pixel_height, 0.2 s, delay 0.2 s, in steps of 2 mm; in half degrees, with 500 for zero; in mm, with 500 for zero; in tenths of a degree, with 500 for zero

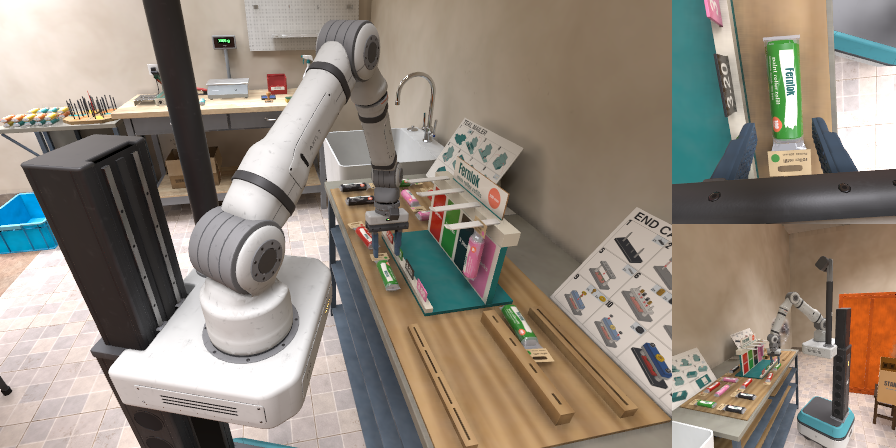R 140 598 858, 3 98 -17, -99 0 -17, 51. Base. Camera 1491, 0 51 86, 100 1 0

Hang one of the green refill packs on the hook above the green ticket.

R385269420500502500496 B500500500
